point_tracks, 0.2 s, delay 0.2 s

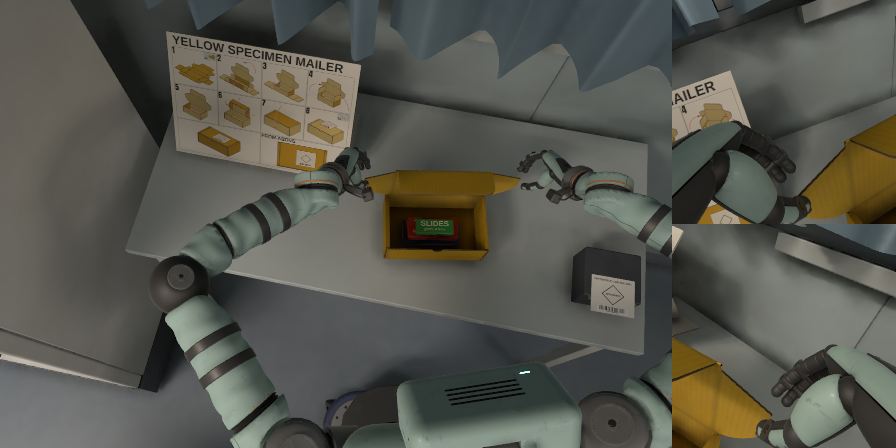R 388 -98 1190, -45 27 85, 2 -95 31, 24, tips 13 21 104, 18 57 106, 3 58 105. L 59 -103 1189, 46 28 85, -2 95 -30, 24, tips 12 -21 104, 17 -58 105, 3 -58 105. Base. Camera 2070, 0 -35 -94
0: (570.2, 153.6, 1.088)
1: (524.5, 185.4, 1.183)
2: (522.7, 165.5, 1.197)
3: (0.013, 0.021, 0.104)
4: (0.018, 0.057, 0.106)
5: (0.003, 0.058, 0.105)
10: (337.3, 150.4, 1.088)
11: (363.6, 182.8, 1.182)
12: (363.8, 162.9, 1.196)
13: (0.012, -0.021, 0.104)
14: (0.017, -0.058, 0.105)
15: (0.003, -0.058, 0.105)
base: (0.000, 0.000, 0.000)

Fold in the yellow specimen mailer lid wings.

0: (565.6, 152.3, 1.096)
1: (520.9, 184.4, 1.190)
2: (518.9, 166.9, 1.204)
3: (0.013, 0.026, 0.103)
4: (0.018, 0.053, 0.105)
5: (0.003, 0.056, 0.105)
10: (339.9, 152.0, 1.094)
11: (366.3, 184.1, 1.188)
12: (365.3, 165.2, 1.203)
13: (0.013, -0.023, 0.104)
14: (0.017, -0.056, 0.105)
15: (0.003, -0.057, 0.105)
